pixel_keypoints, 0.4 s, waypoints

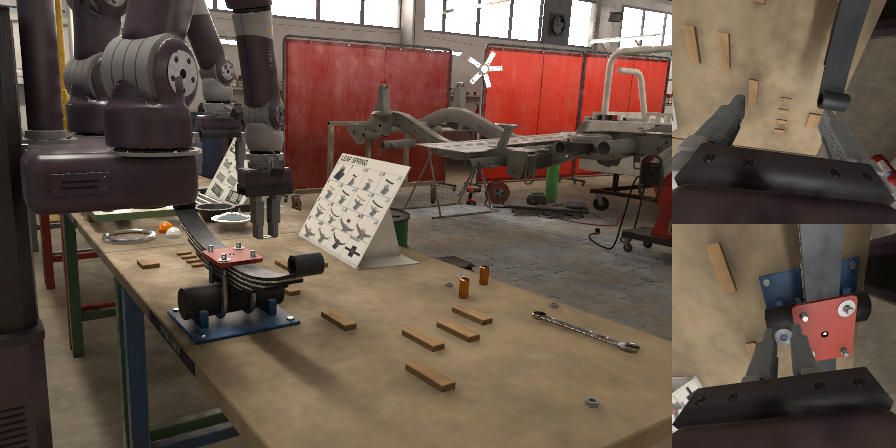R -136 14 1135, -2 98 21, -85 10 -52, 21. L -279 -134 1405, -2 98 20, -86 9 -51, 94. Base. Camera 425, 2 -98 -20

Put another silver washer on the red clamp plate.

R429417500438508499421511502 L382339500 B466500499
